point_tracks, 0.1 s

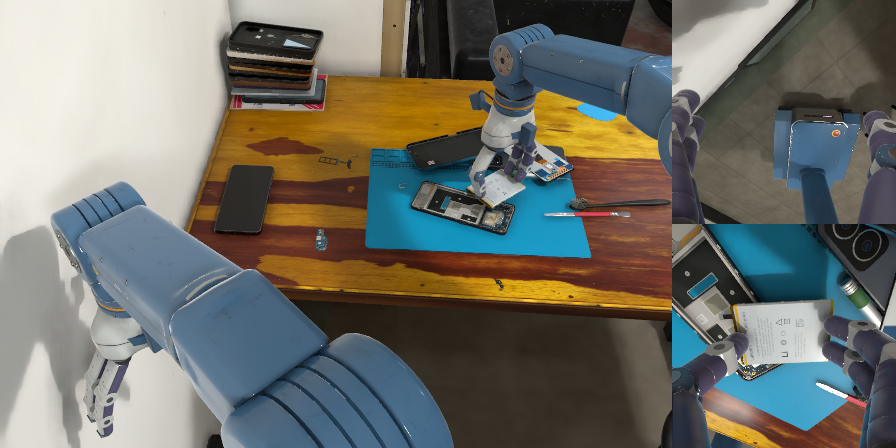R 264 -71 1094, 2 70 71, 81 -43 41, 60, tips 0 -37 146, 12 39 147, -12 39 147. L -196 172 746, 1 71 71, 76 -46 45, 126, tips 0 75 145, 12 -74 147, -12 -74 147. Camera 1533, -1 -71 -71
0: (508.7, 119.8, 1.009)
1: (478.9, 189.4, 1.078)
2: (513.5, 169.7, 1.111)
3: (0.000, -0.037, 0.146)
4: (0.012, 0.039, 0.147)
5: (-0.012, 0.039, 0.147)
10: (134.9, 311.5, 0.661)
11: (214.4, 342.0, 0.778)
12: (98.7, 416.4, 0.713)
13: (0.000, 0.075, 0.145)
14: (0.012, -0.074, 0.147)
15: (-0.012, -0.074, 0.147)

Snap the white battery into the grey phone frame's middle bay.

0: (502.4, 120.8, 1.006)
1: (481.8, 191.8, 1.073)
2: (498.8, 169.5, 1.110)
3: (0.000, -0.012, 0.139)
4: (0.012, 0.019, 0.143)
5: (-0.012, 0.019, 0.143)
10: (134.9, 311.7, 0.661)
11: (214.3, 342.0, 0.778)
12: (98.6, 416.4, 0.713)
